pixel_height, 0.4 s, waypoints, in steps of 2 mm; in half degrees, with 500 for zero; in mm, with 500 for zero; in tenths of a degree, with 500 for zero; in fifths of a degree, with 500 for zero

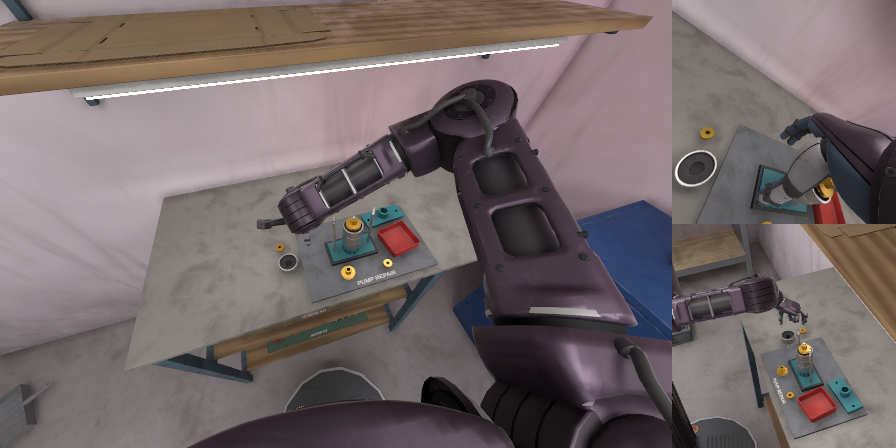R -68 456 347, 0 100 0, 2 0 100, 67, tips 12 -1 105, 20 79 105, 5 79 105, -8 34 55, -18 32 49. Base. Head -7 52. Camera 1523, 0 78 62, 100 0 0

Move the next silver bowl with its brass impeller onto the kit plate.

R354203560500558500499t500500500i500500500m500501500r500500500l500501501 B500500500
